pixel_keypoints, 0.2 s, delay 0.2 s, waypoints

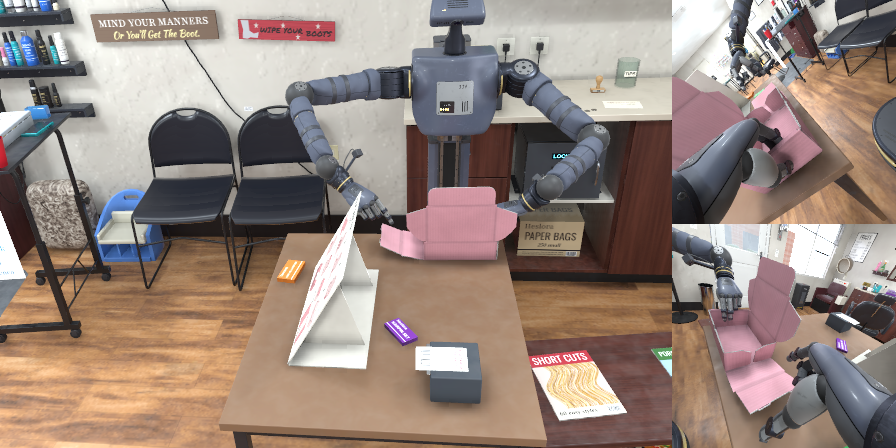R 135 -23 1880, 50 70 51, 51 24 -82, 72, tips 15 -13 123, 15 105 124, 6 43 74, -10 40 66, -21 39 60. L 488 31 1864, -12 84 53, 98 20 -9, 5, tips 16 -42 123, 23 -62 125, 6 -61 124, -10 -43 56, -22 -42 51. Base. Camera 1828, -6 -87 -49

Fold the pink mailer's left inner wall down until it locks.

R524445500535484498550493502t500501501i500500500m500500500r500500500l501500500 L670463500661514500656512500t501484493i499510497m500507497r500499500l500500500 B500500500
